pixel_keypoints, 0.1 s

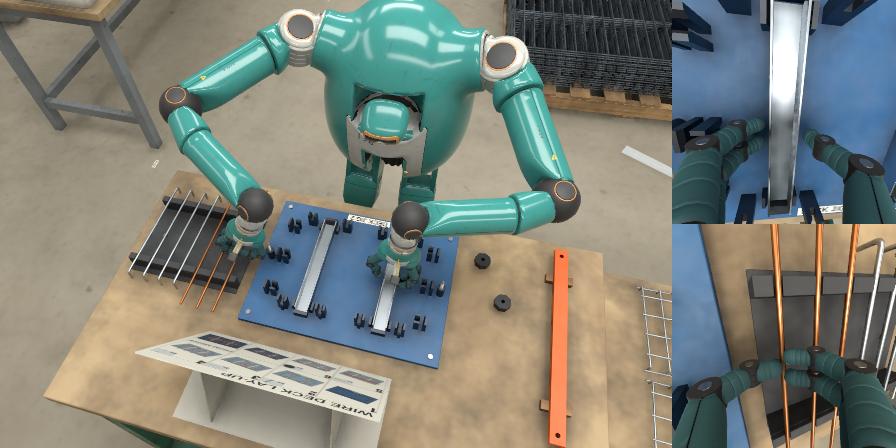R -237 70 1204, -31 46 83, -91 -39 -13, 0, tips 0 -10 129, 12 7 130, -12 7 130. L 128 122 1146, -6 55 83, -96 -25 10, 41, tips 0 29 145, 12 -29 147, -12 -29 147. Base. Camera 1045, -4 -57 -82

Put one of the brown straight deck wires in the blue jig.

R409503490403539490399535491t500503498i500497499m500497499 L564527479541563481570575479t500501500i500499500m500499500
